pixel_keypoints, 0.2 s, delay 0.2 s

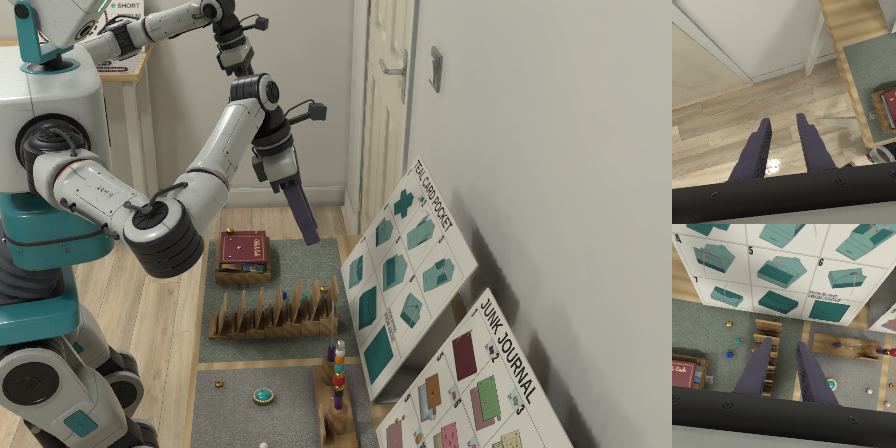R -44 11 1308, 32 81 49, 12 48 -87, 35. L -179 -267 1812, 32 84 44, -5 48 -88, 36. Base. Camera 865, 2 -88 -48

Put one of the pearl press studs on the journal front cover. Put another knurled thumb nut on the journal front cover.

R449421499472498499475521499 L405261499422338499425326499 B500500387
